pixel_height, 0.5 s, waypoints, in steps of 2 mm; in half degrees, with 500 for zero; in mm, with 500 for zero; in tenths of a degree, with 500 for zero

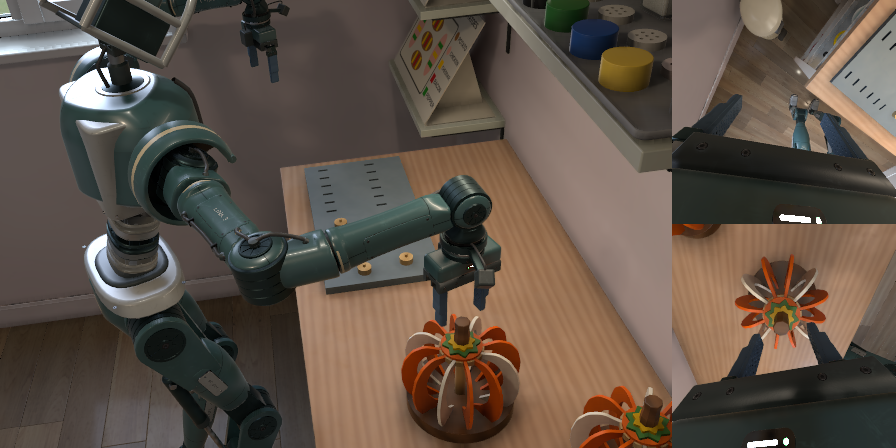R 140 824 880, 0 100 1, -90 0 -44, 62. L -242 795 1779, 0 100 0, 50 0 -87, 110. Base. Camera 1902, -4 59 81, 100 7 0

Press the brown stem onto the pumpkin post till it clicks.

R429270568500500500530 L263069553 B500500500
